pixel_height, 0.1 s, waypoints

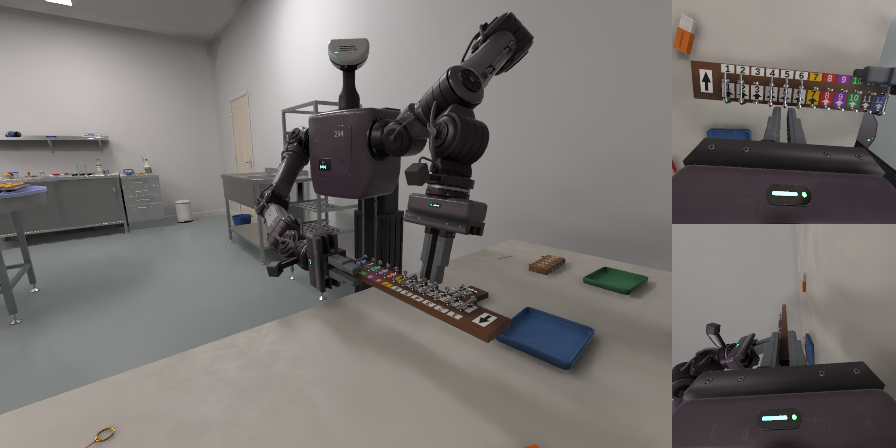R 26 211 510, 58 0 -81, 4 100 2, 12. L 146 189 454, -17 98 -12, -58 0 82, 9. Camera 295, 0 23 97, 100 2 0

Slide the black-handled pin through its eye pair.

R352274084500500499488 L429275104499500500501
